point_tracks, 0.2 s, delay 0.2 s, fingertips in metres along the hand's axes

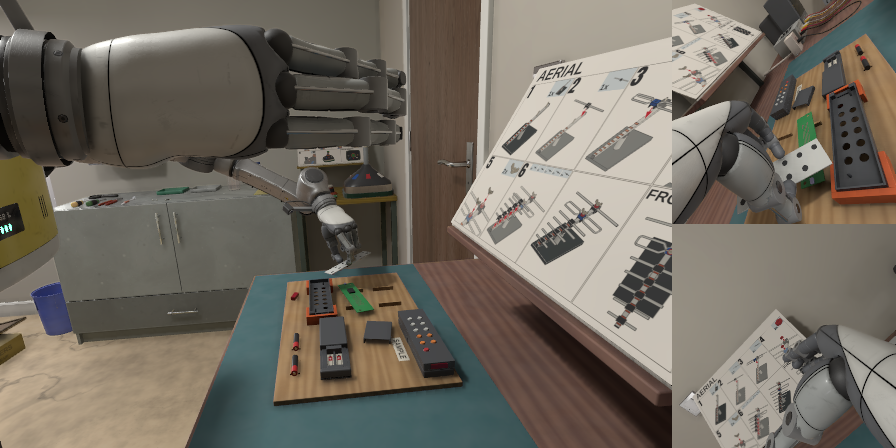R -18 -93 294, 49 -12 86, 87 5 -49, 104, tips 9 -10 133, 25 112 135, 7 113 135, -11 113 131. L 22 96 958, 24 96 11, -46 1 89, 17, tips 16 -28 122, 17 -74 124, 6 -47 73, -11 -44 65. Base. Camera 410, -6 -97 -25
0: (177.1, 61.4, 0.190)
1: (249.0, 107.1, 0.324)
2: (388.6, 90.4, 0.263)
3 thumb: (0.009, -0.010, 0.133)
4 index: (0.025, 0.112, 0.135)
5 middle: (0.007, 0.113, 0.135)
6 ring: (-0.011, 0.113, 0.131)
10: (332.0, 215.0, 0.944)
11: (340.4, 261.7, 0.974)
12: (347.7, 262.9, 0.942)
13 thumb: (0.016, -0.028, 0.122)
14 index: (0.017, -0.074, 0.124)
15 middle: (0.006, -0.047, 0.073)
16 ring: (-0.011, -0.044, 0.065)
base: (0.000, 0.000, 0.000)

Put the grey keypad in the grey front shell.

0: (181.3, 63.1, 0.190)
1: (251.7, 108.1, 0.324)
2: (392.1, 91.9, 0.263)
10: (317.0, 222.9, 0.919)
11: (328.8, 272.3, 0.925)
12: (336.2, 270.6, 0.913)
13 thumb: (0.016, -0.032, 0.121)
14 index: (0.018, -0.070, 0.122)
